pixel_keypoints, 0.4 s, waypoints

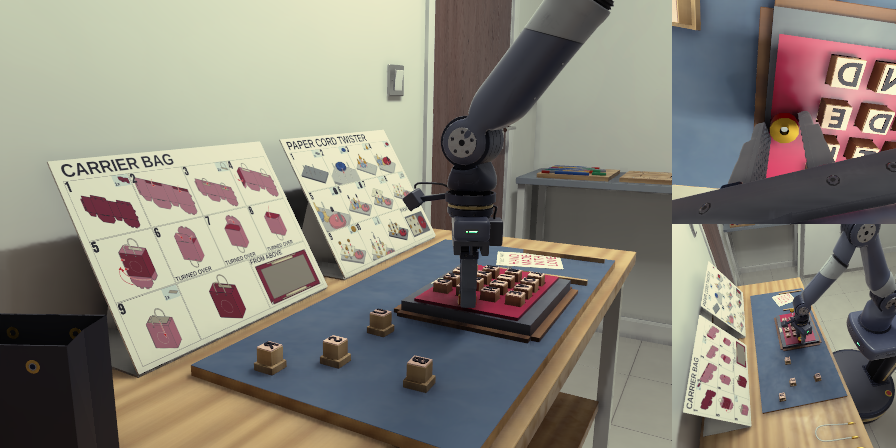R 193 103 861, 2 98 20, 17 -20 96, 31. Base. Camera 337, -1 -98 -20

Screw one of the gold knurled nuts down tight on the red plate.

R632484501644610507616597494 B500500501
